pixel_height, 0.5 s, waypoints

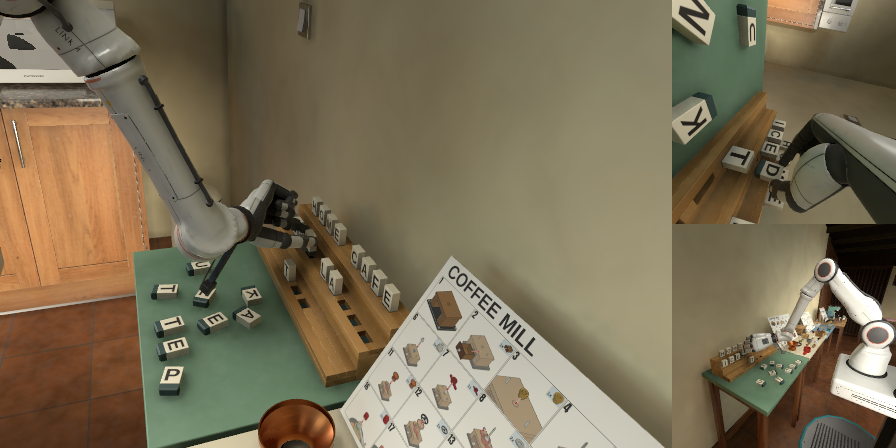R -27 502 923, 82 41 40, -39 -10 91, 12, tips 22 42 177, 22 90 178, 10 62 94, -14 60 83, -30 58 75. Base. Camera 620, 4 46 89, 100 -8 0

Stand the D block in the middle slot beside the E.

R304239102500500500488t501505499i501495499m499500501r500500500l500500501 B500500500
